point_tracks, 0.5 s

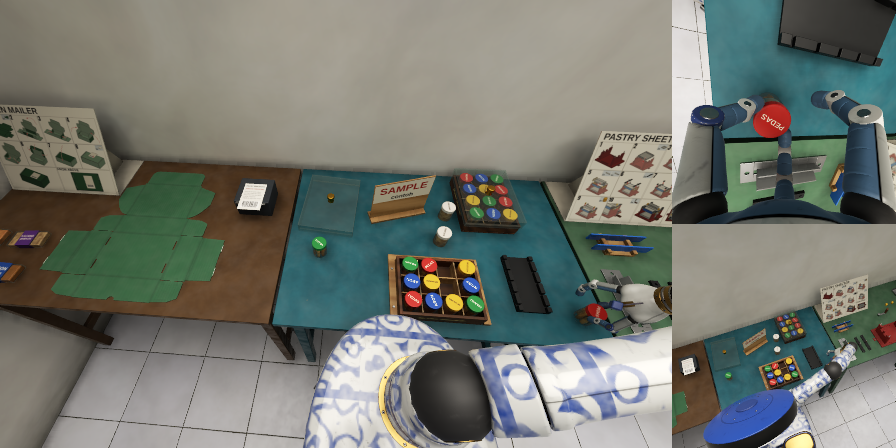R 683 219 741, -18 35 92, 41 -82 40, 55, tips 0 -34 147, 37 21 147, -25 16 147. Base. Camera 795, 0 -58 -81
0: (648.0, 301.3, 0.631)
1: (592.8, 319.3, 0.726)
2: (594.1, 292.8, 0.756)
3: (0.000, -0.034, 0.147)
4: (0.037, 0.021, 0.147)
5: (-0.025, 0.016, 0.147)
base: (0.000, 0.000, 0.000)

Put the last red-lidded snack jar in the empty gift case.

0: (648.5, 290.5, 0.607)
1: (591.6, 308.3, 0.704)
2: (592.1, 286.1, 0.729)
3: (0.000, -0.027, 0.145)
4: (0.038, 0.021, 0.147)
5: (-0.019, 0.007, 0.144)
